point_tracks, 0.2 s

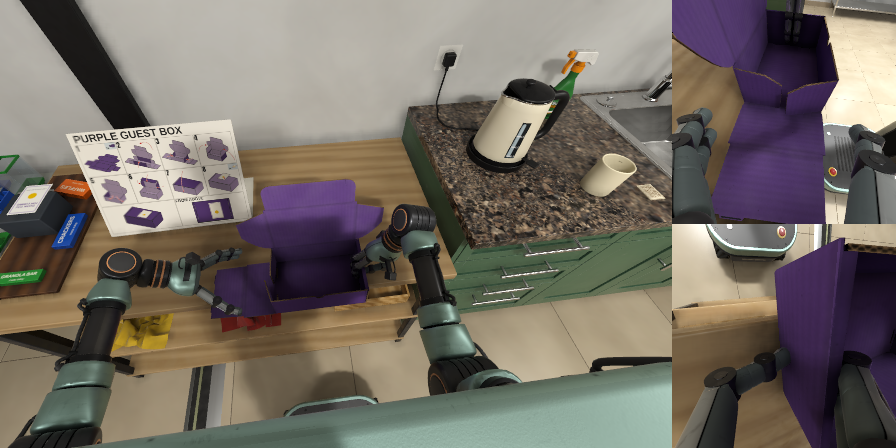R 75 129 779, -38 58 72, -92 -13 -38, 1, tips 0 -1 137, 12 17 147, -12 17 146. L -246 140 707, 81 20 56, 21 78 -59, 126, tips 0 78 144, 12 -80 143, -12 -79 144. Base. Head -7 54. Camera 1532, 0 -59 -81
0: (384.9, 247.7, 0.692)
1: (365.9, 270.7, 0.783)
2: (359.1, 270.2, 0.775)
3: (0.000, -0.001, 0.137)
4: (0.012, 0.017, 0.147)
5: (-0.012, 0.017, 0.146)
10: (181.6, 275.0, 0.640)
11: (235.4, 308.2, 0.664)
12: (235.2, 254.8, 0.750)
13: (0.000, 0.078, 0.144)
14: (0.012, -0.080, 0.143)
15: (-0.012, -0.079, 0.144)
base: (0.000, 0.000, 0.000)
head: (-0.121, 0.942)

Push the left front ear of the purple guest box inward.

0: (384.9, 247.7, 0.693)
1: (365.6, 270.7, 0.783)
2: (359.2, 270.2, 0.775)
3: (0.000, 0.009, 0.132)
4: (0.012, -0.003, 0.138)
5: (-0.012, -0.003, 0.138)
10: (181.8, 277.1, 0.642)
11: (236.4, 308.1, 0.670)
12: (234.1, 256.4, 0.753)
13: (0.000, 0.072, 0.146)
14: (0.012, -0.069, 0.147)
15: (-0.012, -0.066, 0.147)
